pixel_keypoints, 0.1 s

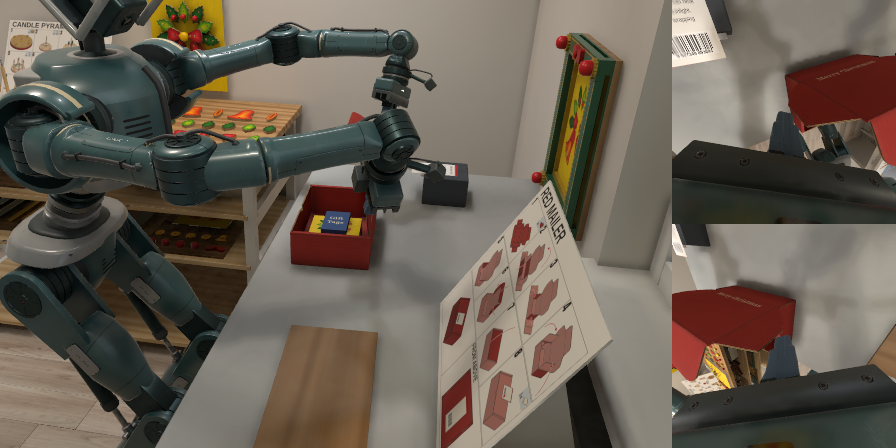R 62 -30 1053, -12 48 87, 15 87 -47, 0. L 112 -215 1408, -22 97 13, -48 1 -88, 0. Base. Camera 1408, 2 -89 -45

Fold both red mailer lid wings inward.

R547415506533462507535481504 L558290495545365495548366495 B500500500
